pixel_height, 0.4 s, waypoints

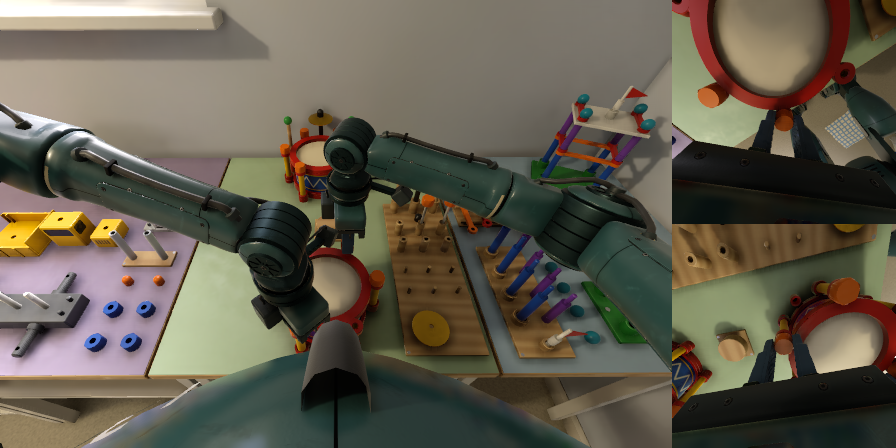R 21 444 356, 0 100 0, 3 0 -100, 24. L -61 445 192, 0 100 0, 66 0 -75, 24. Base. Head 0 48. Camera 553, 0 74 67, 100 0 0

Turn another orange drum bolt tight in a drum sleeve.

R346240108500494500512 L295324109500465500512
